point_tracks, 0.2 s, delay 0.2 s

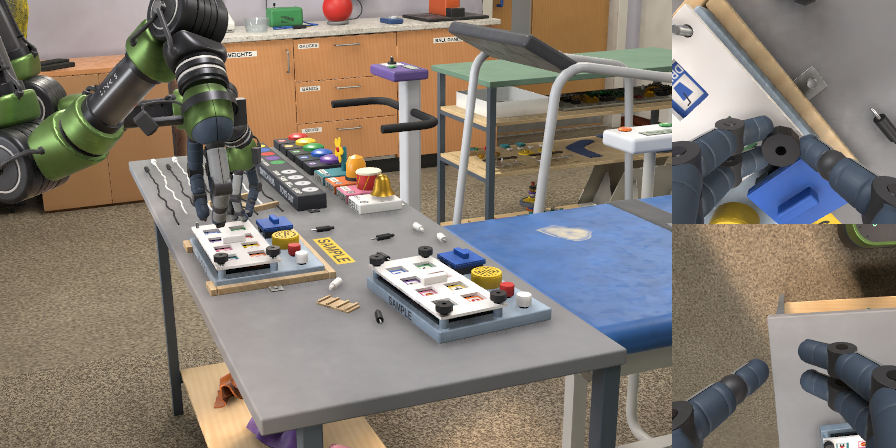R -147 -17 1108, 4 95 30, -35 -27 90, 20, tips 0 -19 145, 12 18 147, -12 18 147. L -185 -25 1826, 1 96 28, 45 -26 85, 16, tips 0 17 145, 12 -16 147, -12 -17 146. Base. Camera 1387, -3 -95 -30
0: (206.5, 111.0, 1.072)
1: (218.0, 213.1, 1.090)
2: (210.5, 204.5, 1.126)
3: (0.000, -0.019, 0.145)
4: (0.012, 0.018, 0.147)
5: (-0.012, 0.018, 0.147)
10: (240.3, 151.4, 1.793)
11: (247.7, 208.1, 1.842)
12: (237.9, 212.5, 1.811)
13: (0.000, 0.017, 0.145)
14: (0.012, -0.016, 0.147)
15: (-0.012, -0.017, 0.146)
base: (0.000, 0.000, 0.000)

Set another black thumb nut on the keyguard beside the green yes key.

0: (206.6, 111.0, 1.072)
1: (218.1, 213.1, 1.090)
2: (210.5, 204.5, 1.126)
4: (0.012, 0.018, 0.146)
10: (240.4, 151.8, 1.793)
11: (248.2, 208.3, 1.843)
12: (237.7, 213.1, 1.810)
13: (0.000, 0.019, 0.145)
14: (0.012, -0.018, 0.147)
15: (-0.012, -0.018, 0.147)
